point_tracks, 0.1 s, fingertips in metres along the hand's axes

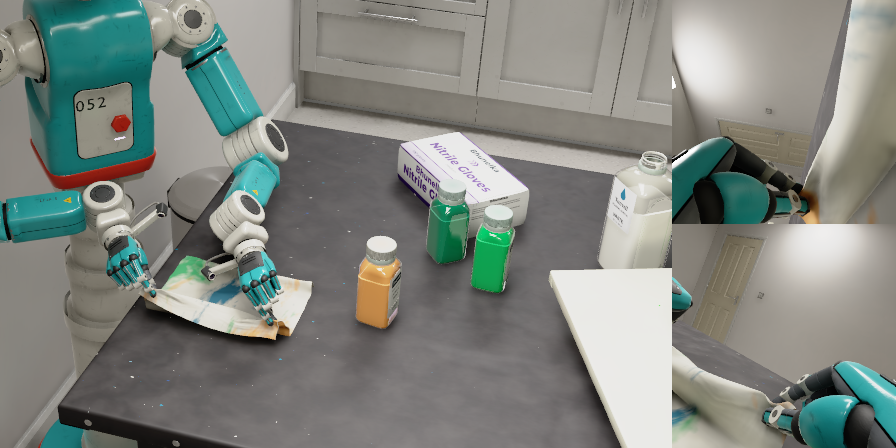R -251 91 1413, 57 82 0, -5 4 -100, 0, tips 11 33 82, 10 43 82, 4 29 45, -7 27 40, -14 27 36. L -88 127 1370, 45 89 2, 5 -4 100, 0, tips 8 -26 83, 11 -34 83, 4 -29 45, -7 -27 40, -14 -27 36. Camera 888, 3 -84 -54
0: (102.7, 217.6, 1.412)
1: (154.1, 288.6, 1.423)
2: (150.7, 290.2, 1.403)
3 thumb: (0.011, 0.033, 0.082)
4 index: (0.010, 0.043, 0.082)
5 middle: (0.004, 0.029, 0.045)
6 ring: (-0.007, 0.027, 0.040)
7 little: (-0.014, 0.027, 0.036)
10: (228.3, 237.5, 1.368)
11: (269.7, 316.9, 1.380)
12: (268.0, 318.9, 1.360)
13 thumb: (0.008, -0.026, 0.083)
14 index: (0.011, -0.034, 0.083)
15 middle: (0.004, -0.029, 0.045)
16 ring: (-0.007, -0.027, 0.040)
17 little: (-0.014, -0.027, 0.036)

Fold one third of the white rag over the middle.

0: (115.9, 206.9, 1.435)
1: (159.5, 281.2, 1.434)
2: (157.2, 280.3, 1.414)
3 thumb: (0.010, 0.039, 0.079)
4 index: (0.011, 0.038, 0.081)
5 middle: (0.004, 0.029, 0.044)
10: (239.0, 226.9, 1.393)
11: (273.5, 308.8, 1.391)
12: (272.8, 308.3, 1.371)
13 thumb: (0.011, -0.037, 0.080)
14 index: (0.012, -0.024, 0.080)
15 middle: (0.004, -0.029, 0.044)
16 ring: (-0.007, -0.028, 0.040)
